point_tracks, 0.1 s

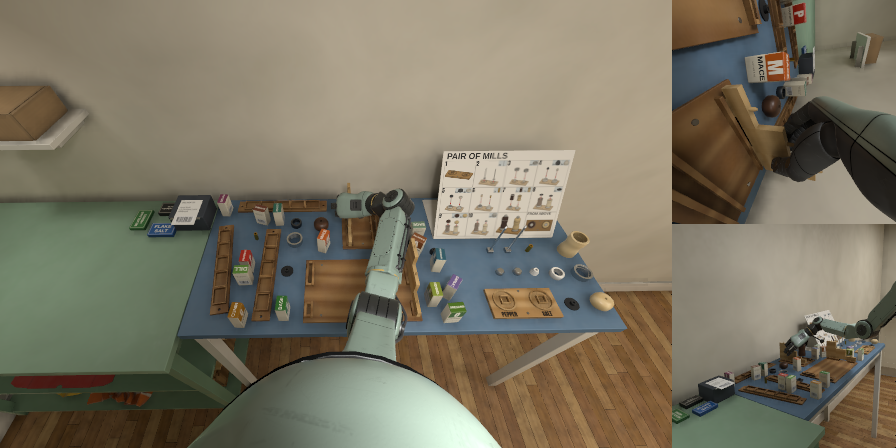R 45 -54 1034, -1 -10 100, -100 1 -1, 21, tips 20 36 149, 31 76 150, 8 76 150, -14 48 80. Base. Head 5 50. Camera 835, 0 -64 -77
0: (349.9, 209.3, 0.915)
1: (353.7, 207.6, 1.034)
2: (342.1, 207.7, 1.034)
3: (0.020, 0.036, 0.149)
4: (0.031, 0.076, 0.150)
5: (0.008, 0.076, 0.150)
6: (-0.014, 0.048, 0.080)
base: (0.000, 0.000, 0.000)
head: (0.080, 0.879)

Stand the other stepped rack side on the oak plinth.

0: (349.8, 210.2, 0.918)
1: (352.5, 208.4, 1.038)
2: (343.3, 208.5, 1.037)
3: (0.020, 0.041, 0.149)
4: (0.031, 0.071, 0.150)
5: (0.008, 0.071, 0.150)
6: (-0.014, 0.048, 0.079)
